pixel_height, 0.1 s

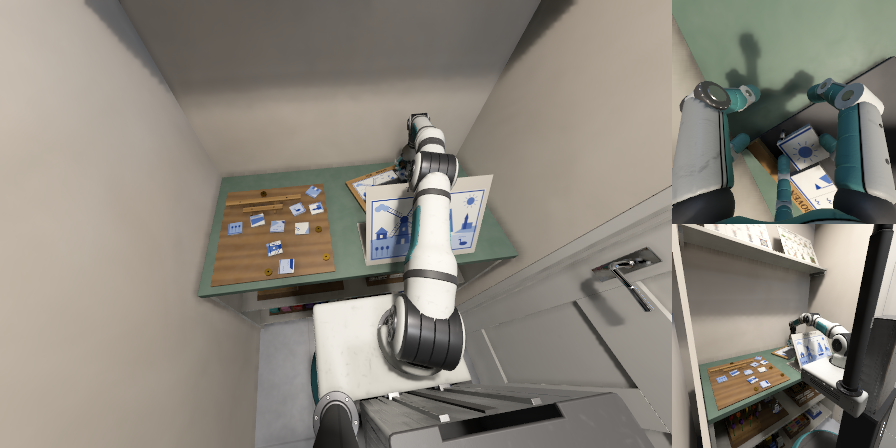R 362 742 818, 19 98 9, -88 21 -42, 96, tips 0 -56 147, 52 -17 146, 33 45 147, -33 45 147, -52 -17 147. Base. Head -8 56. Camera 778, 0 83 56, 100 0 0

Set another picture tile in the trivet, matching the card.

R411167037500500500506t500492500i509497500m496507500r504506500l491497500 B500500500 E500500
